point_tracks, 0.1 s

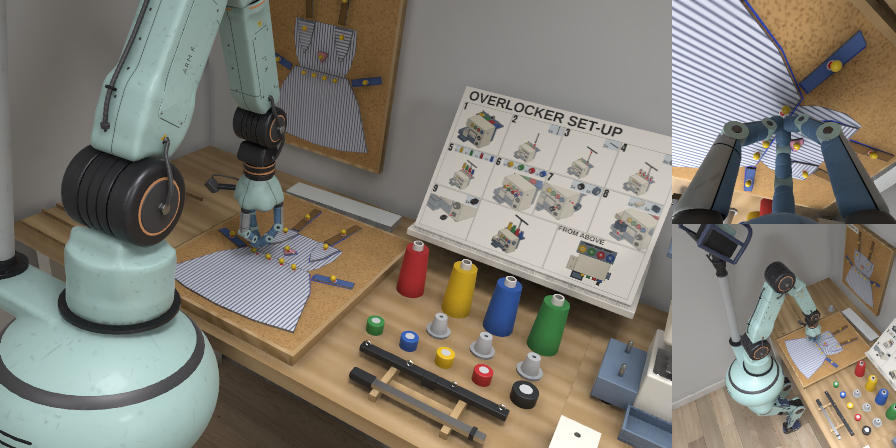R -157 31 1199, -9 84 54, 53 -42 74, 0, tips 0 -8 145, 6 3 144, -6 2 145. Base. Camera 668, 9 -87 -49
0: (258.0, 186.4, 1.135)
1: (253.9, 240.6, 1.192)
2: (260.1, 236.3, 1.207)
3: (0.000, -0.008, 0.145)
4: (0.006, 0.003, 0.144)
5: (-0.006, 0.002, 0.145)
base: (0.000, 0.000, 0.000)

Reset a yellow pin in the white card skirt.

0: (258.0, 185.4, 1.134)
1: (253.9, 239.8, 1.191)
2: (260.2, 235.4, 1.206)
3: (0.000, -0.012, 0.145)
4: (0.008, 0.004, 0.143)
5: (-0.008, 0.004, 0.144)
